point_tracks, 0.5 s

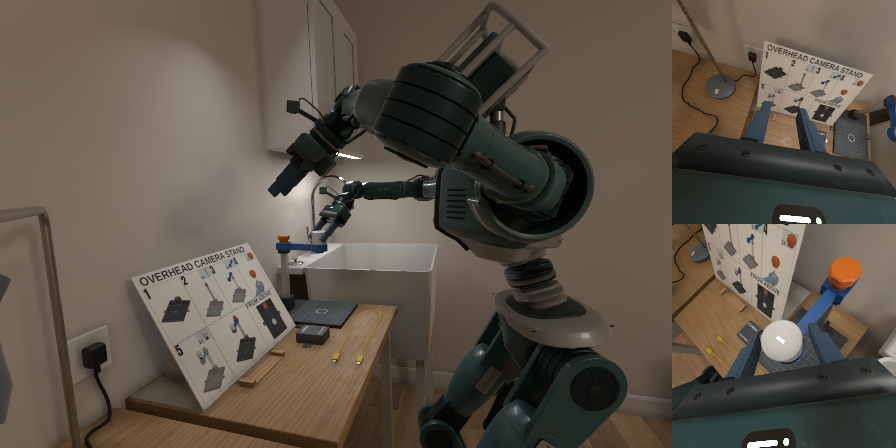R -59 43 1133, -58 77 -28, -53 -8 84, 66. L -109 -69 677, -68 68 28, 27 -12 96, 36. Base. Camera 1169, -5 -99 -11
0: (337.8, 208.5, 1.167)
1: (323.5, 237.6, 1.097)
2: (310.8, 234.5, 1.169)
10: (320.7, 142.8, 0.644)
11: (285.4, 187.7, 0.704)
12: (273.4, 188.3, 0.650)
base: (0.000, 0.000, 0.000)

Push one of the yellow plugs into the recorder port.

0: (344.9, 189.7, 1.173)
1: (331.3, 217.3, 1.111)
2: (321.6, 216.5, 1.151)
10: (320.5, 142.7, 0.644)
11: (285.3, 187.5, 0.704)
12: (273.2, 188.1, 0.650)
